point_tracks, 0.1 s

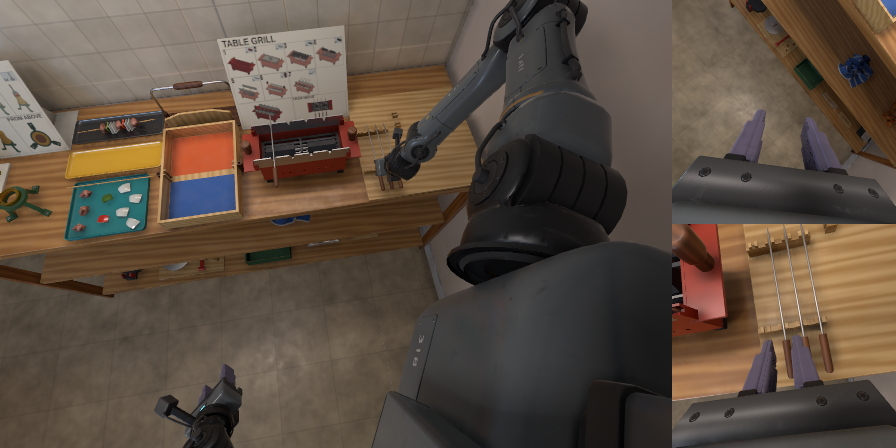R 158 -187 957, -8 -15 99, 99 -15 6, 23. L -258 346 639, -31 -5 95, 66 -73 18, 46. Base. Head -69 69. Camera 932, 0 -36 -93
0: (393.5, 164.3, 0.839)
1: (376.9, 167.0, 0.956)
2: (389.6, 165.2, 0.958)
10: (212.7, 418.2, 0.525)
11: (228.2, 368.4, 0.645)
12: (206.1, 393.4, 0.633)
base: (0.000, 0.000, 0.000)
head: (-1.200, 1.200)

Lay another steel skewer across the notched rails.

0: (392.9, 165.3, 0.843)
1: (376.5, 167.9, 0.960)
2: (389.2, 166.0, 0.963)
10: (212.8, 418.2, 0.525)
11: (228.3, 368.4, 0.645)
12: (206.1, 393.4, 0.633)
